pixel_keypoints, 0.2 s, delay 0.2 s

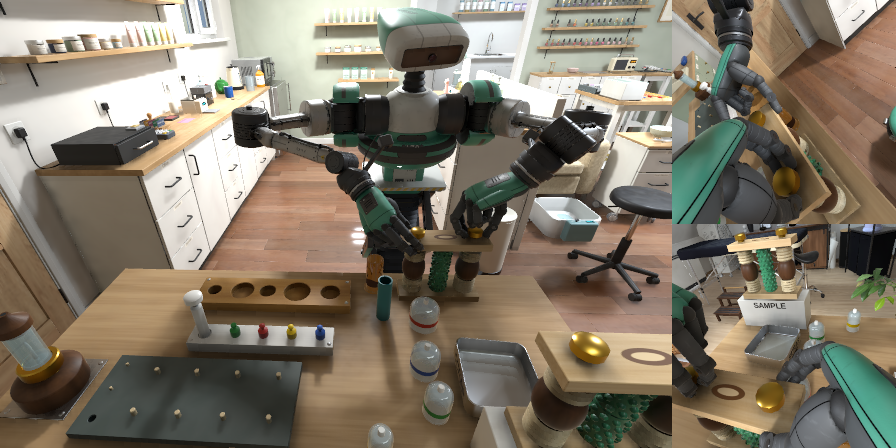R 160 30 684, 72 61 33, -4 51 -86, 52, tips 15 13 124, 23 80 125, 7 80 125, -10 43 56, -22 42 51. L 286 13 670, 3 85 52, 98 7 -18, 26, tips 13 -26 124, 25 -66 125, 6 -68 125, -10 -42 56, -22 -42 51. Base. Camera 530, -2 -86 -51

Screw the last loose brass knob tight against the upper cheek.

R536466500572509491577532510t501531493i500485498m500485496r500500500l501499501 L650426496645500525629516467t501506500i499491500m501494500r500502508l501504505 B500500500
